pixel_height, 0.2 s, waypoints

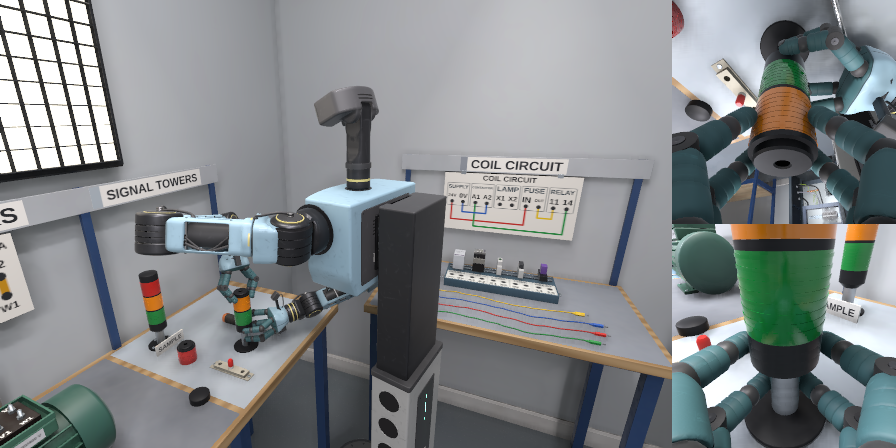R -291 622 912, -88 13 -45, -46 0 89, 42, tips 19 -28 130, 19 30 130, -19 18 131, -19 -16 131. L -294 502 913, 21 93 -31, 80 2 60, 36, tips 20 25 129, 19 -27 131, -19 -25 131, -19 25 131. Base. Camera 674, -1 29 96, 100 2 0

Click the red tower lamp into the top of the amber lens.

R245330053500499501485t500532487i502453472m502458473r502543469 L240291187500501500504t500503500i500499500m500499499r500502500 B500500500
